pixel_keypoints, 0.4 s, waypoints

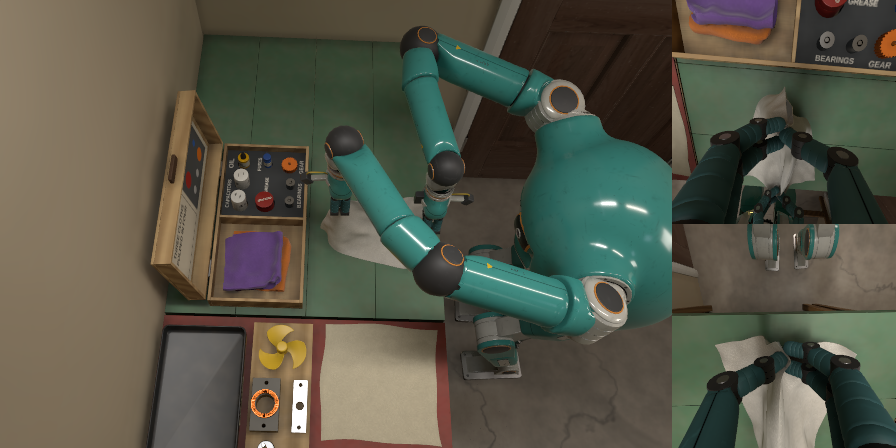R 213 -4 1476, -5 46 89, 2 89 -46, 0, tips 0 -5 141, 12 7 143, -12 6 144. L 6 -44 1393, -4 45 89, -1 -89 45, 0, tips 0 4 142, 12 -6 144, -12 -6 144. Base. Camera 2126, 4 -44 -90

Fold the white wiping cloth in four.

R603439468592473470593485470t500521487i500481491m500482490 L500419497498456497498468497t500478485i500520490m500519490 B500500500
